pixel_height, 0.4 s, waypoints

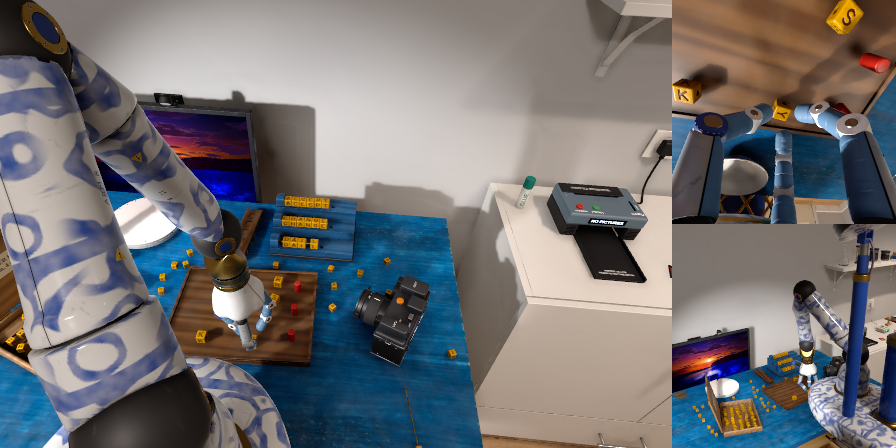R -138 678 432, 9 100 -2, 95 -9 -30, 26, tips 0 -21 147, 18 11 147, -18 10 147. Base. Camera 731, 2 68 73, 100 -3 0

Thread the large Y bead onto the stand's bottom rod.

R251336035500499500501t500500500i500500500m500500500 B500500500
